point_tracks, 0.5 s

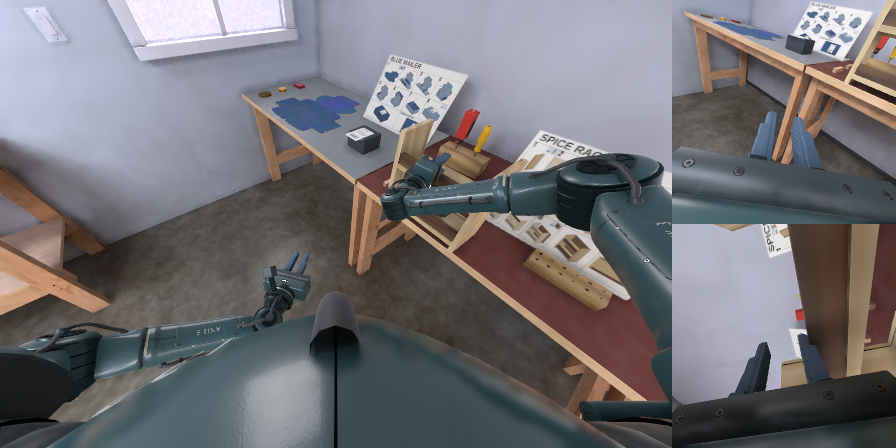R 284 -160 599, 71 -55 44, 1 63 77, 35. L -102 97 650, 24 -59 77, 97 19 -16, 20. Base. Head 0 49. Camera 1362, 0 -66 -75
0: (416.7, 184.7, 0.546)
1: (444.9, 154.2, 0.578)
2: (437.6, 171.6, 0.621)
10: (282.3, 290.3, 0.557)
11: (306.4, 257.8, 0.646)
12: (293.5, 254.9, 0.653)
base: (0.000, 0.000, 0.000)
head: (-0.001, 0.850)

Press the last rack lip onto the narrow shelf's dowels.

0: (414.6, 191.5, 0.563)
1: (441.5, 162.1, 0.597)
2: (434.1, 179.6, 0.641)
10: (282.9, 289.6, 0.559)
11: (306.9, 257.4, 0.649)
12: (294.0, 254.5, 0.655)
head: (-0.001, 0.849)
